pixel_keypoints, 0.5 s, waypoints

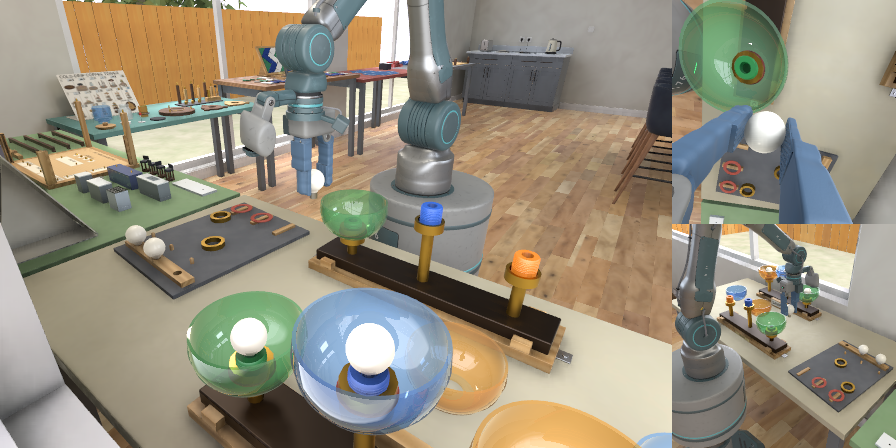R -58 -71 777, -2 90 43, -66 31 -69, 40. Base. Camera 484, 1 -90 -44

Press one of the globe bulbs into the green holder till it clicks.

R512359520518443515501454524 B499500500
